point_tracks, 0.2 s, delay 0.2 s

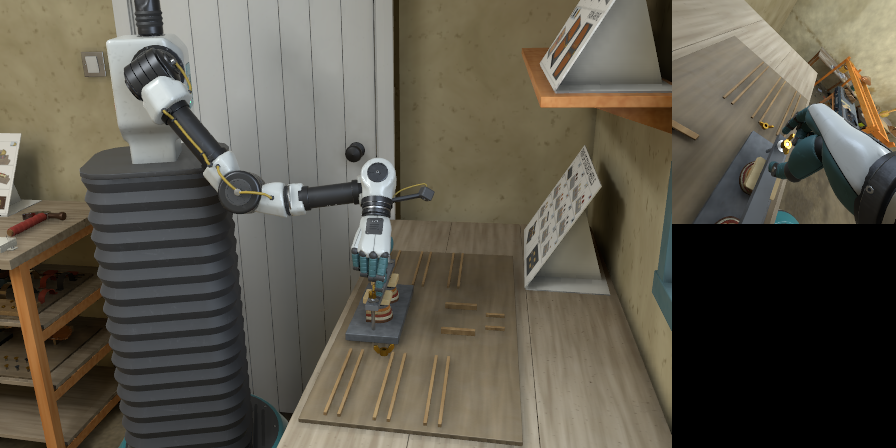R 92 123 1358, 4 94 33, -18 33 -93, 33, tips 14 14 125, 15 79 125, 7 43 74, -10 40 64, -21 39 59. Base. Camera 1486, -4 -95 -32
0: (379.2, 228.0, 1.319)
1: (381.7, 278.1, 1.383)
2: (378.5, 288.8, 1.334)
3: (0.014, 0.014, 0.125)
4: (0.015, 0.079, 0.125)
5: (0.007, 0.043, 0.074)
6: (-0.010, 0.040, 0.064)
7: (-0.021, 0.039, 0.059)
base: (0.000, 0.000, 0.000)

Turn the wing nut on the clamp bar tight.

0: (363.1, 227.8, 1.330)
1: (365.0, 277.7, 1.393)
2: (364.2, 288.2, 1.343)
4: (0.015, 0.080, 0.126)
6: (-0.010, 0.040, 0.066)
